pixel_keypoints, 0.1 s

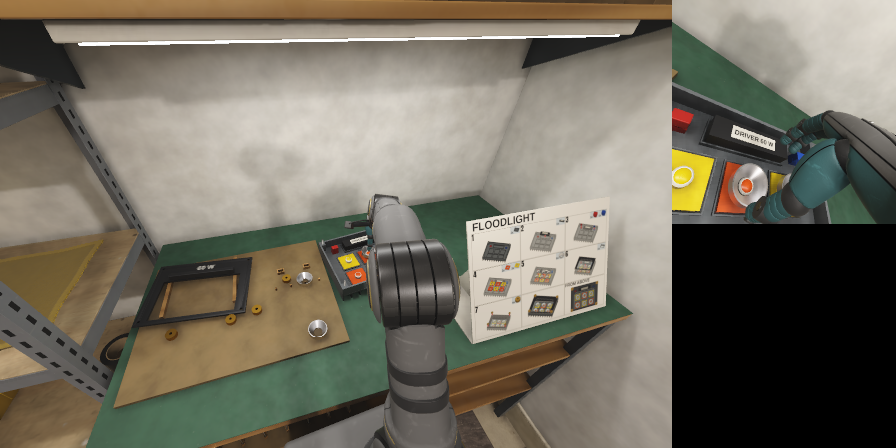R 102 42 782, -3 77 64, 11 -63 76, 67, tips 13 -1 104, 18 79 105, 3 79 105. Base. Camera 619, 0 -79 -62

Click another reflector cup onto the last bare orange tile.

R539471501t500500500i500500500m499500500 B500508500
